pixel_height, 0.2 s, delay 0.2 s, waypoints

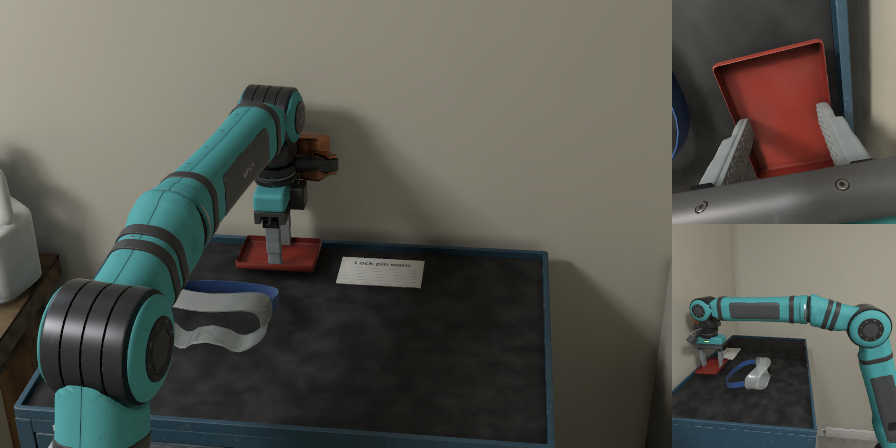R -109 877 1477, 1 100 0, 15 0 99, 60. Camera 905, -1 49 87, 100 3 0

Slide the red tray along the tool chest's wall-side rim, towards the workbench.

R241252017500500501502
